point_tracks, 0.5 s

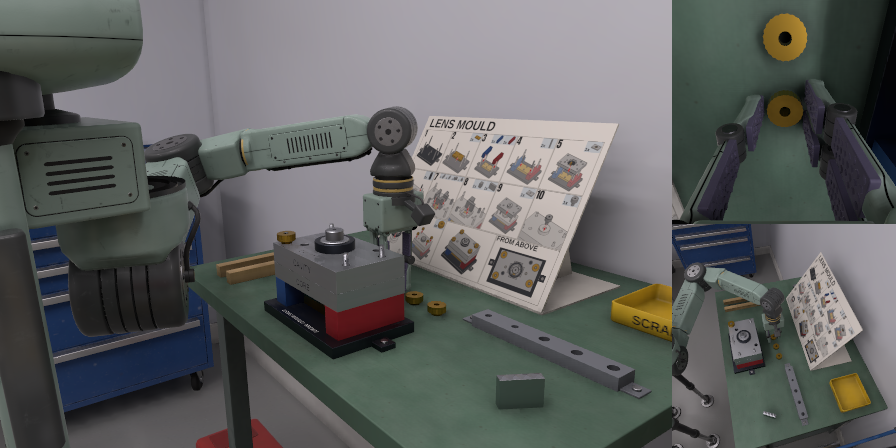R 94 94 913, 3 97 25, -85 16 -51, 33. Base. Camera 1188, -4 -97 -24
0: (392.4, 208.9, 0.883)
1: (405.5, 277.3, 0.926)
2: (379.9, 284.1, 0.900)
base: (0.000, 0.000, 0.000)

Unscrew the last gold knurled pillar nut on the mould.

0: (392.2, 199.9, 0.880)
1: (407.5, 268.6, 0.924)
2: (377.5, 275.8, 0.895)
